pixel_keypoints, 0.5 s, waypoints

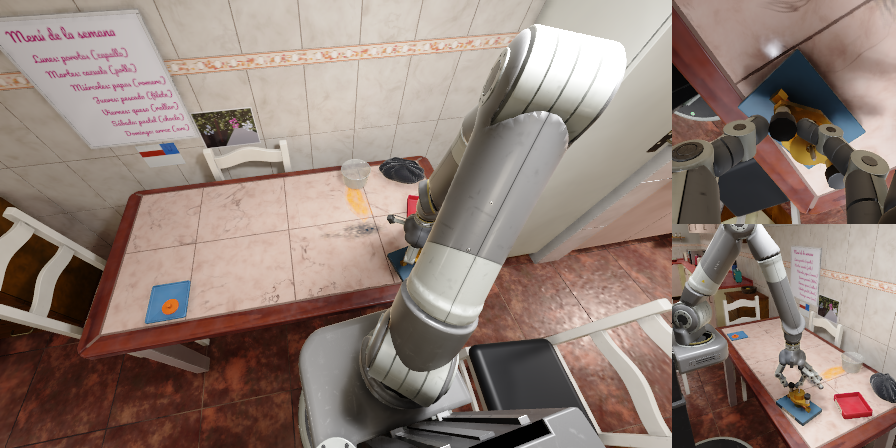R 249 90 904, 0 58 82, 39 -75 53, 25, tips 0 -27 176, 30 124 158, 0 22 179, -30 124 157. Base. Camera 902, 0 -58 -82

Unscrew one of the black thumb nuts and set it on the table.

R582509498576543504571534493t500518494i500487510m500475489r500488510
